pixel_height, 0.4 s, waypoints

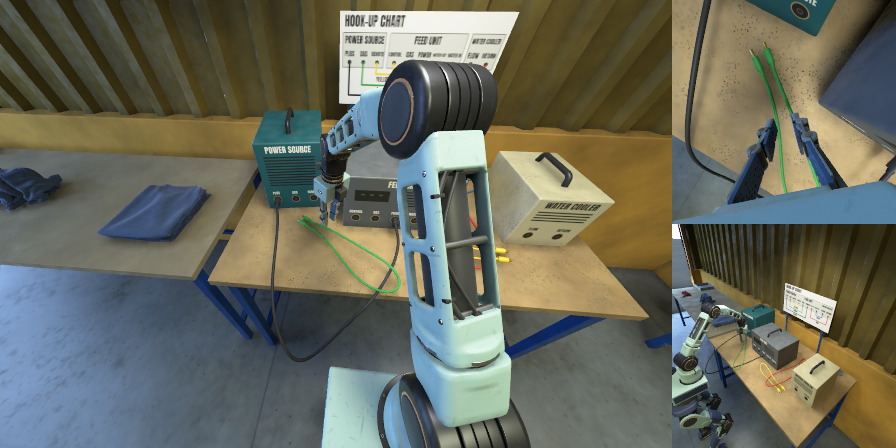R -26 554 559, -9 99 8, 72 0 69, 27. Base. Camera 662, 0 72 69, 100 0 0

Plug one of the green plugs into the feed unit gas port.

R308207079526501526500
